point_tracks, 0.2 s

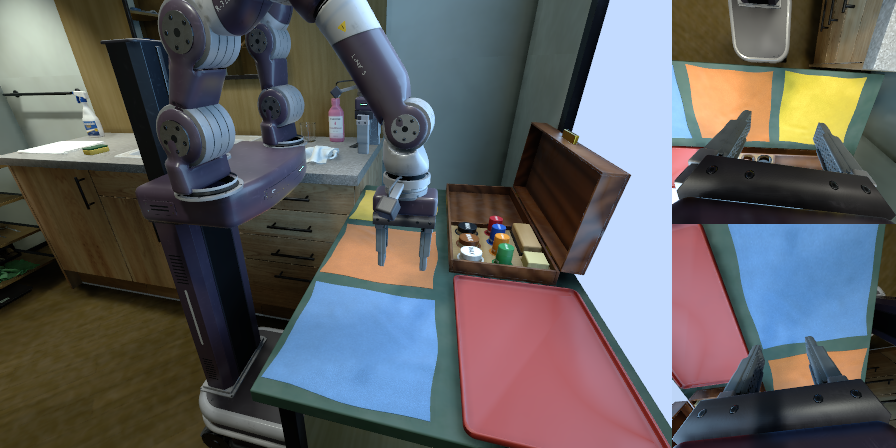R 114 59 548, 5 89 45, -96 -8 27, 58. L 89 -214 858, 3 88 47, 39 -44 81, 87. Base. Camera 431, -4 -89 -45
0: (404.6, 192.1, 0.494)
1: (424.9, 259.9, 0.537)
2: (378.6, 255.0, 0.558)
10: (369.0, 95.7, 0.802)
11: (373.9, 138.9, 0.901)
12: (361.7, 148.5, 0.814)
base: (0.000, 0.000, 0.000)

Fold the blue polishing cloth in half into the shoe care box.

0: (399.1, 198.4, 0.485)
1: (420.0, 266.9, 0.529)
2: (373.3, 261.4, 0.550)
10: (368.5, 103.7, 0.777)
11: (376.7, 147.6, 0.873)
12: (358.4, 157.7, 0.792)
